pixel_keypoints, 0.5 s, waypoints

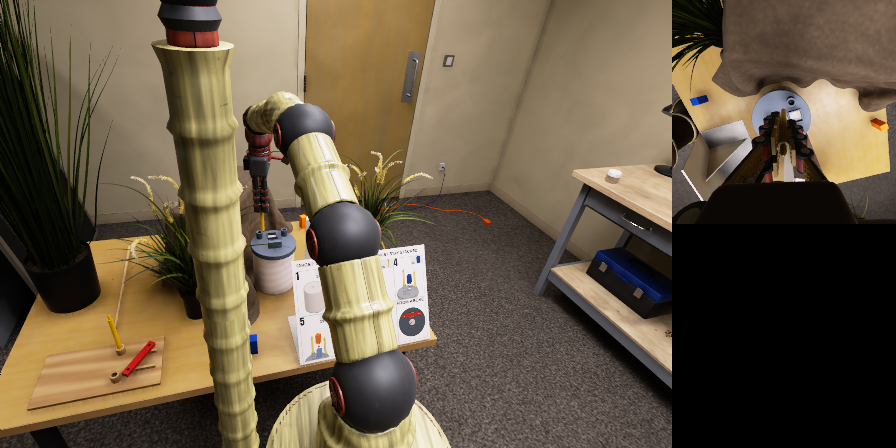R -236 -59 1217, -7 84 54, -4 -55 84, 9. Base. Camera 943, 7 -84 -54

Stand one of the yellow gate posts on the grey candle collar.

R421423520422475522423471516 B500500500
